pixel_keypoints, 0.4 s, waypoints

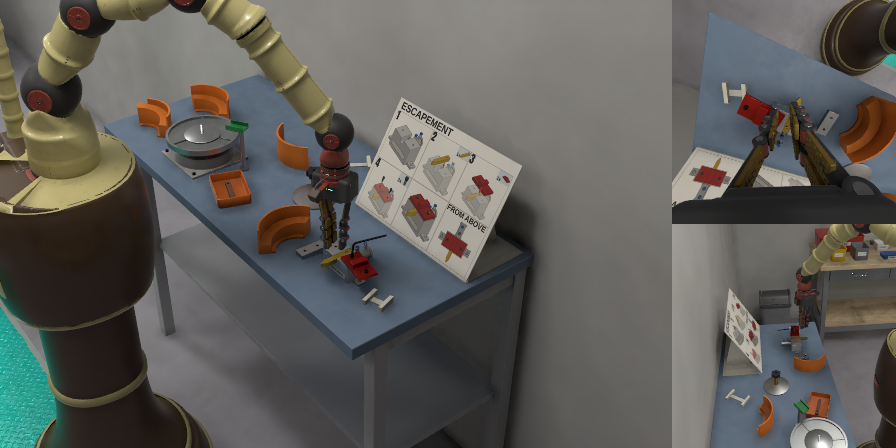R 1 34 2122, 1 81 58, -87 -28 41, 18. Base. Camera 1380, -1 -82 -58

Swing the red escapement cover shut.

R525469487532533494516539482 B500500500
